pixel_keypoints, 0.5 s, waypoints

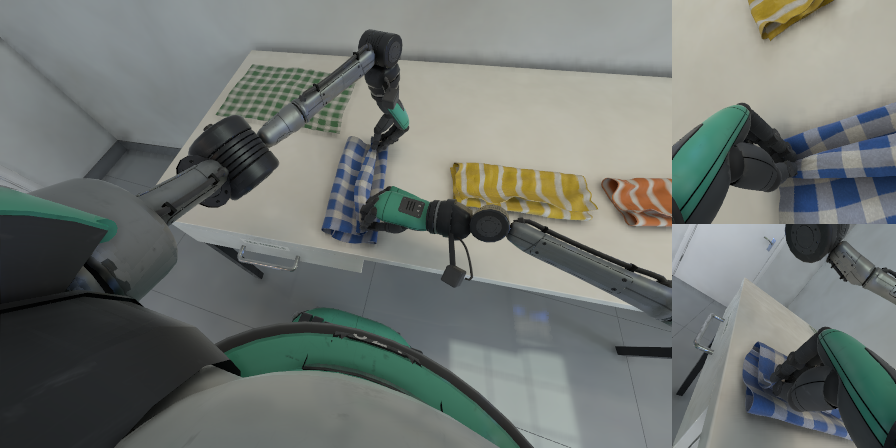R 69 2 490, -39 24 89, -82 -52 -22, 0, tips 15 43 124, 22 52 126, 5 46 124, -13 49 122, -28 50 109. L 115 -208 598, -33 46 82, -94 -10 -32, 0, tips 14 -37 125, 20 -50 125, 4 -51 124, -12 -49 122, -28 -51 109. Base. Head 17 54. Camera 1256, -4 -46 -89

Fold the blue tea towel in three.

R566475500538508505522492494t500485500i499514499m499519502r500517500l500518500 L568323500534379493549386507t501511500i500483500m500483502r500482500l500482500 B500500500
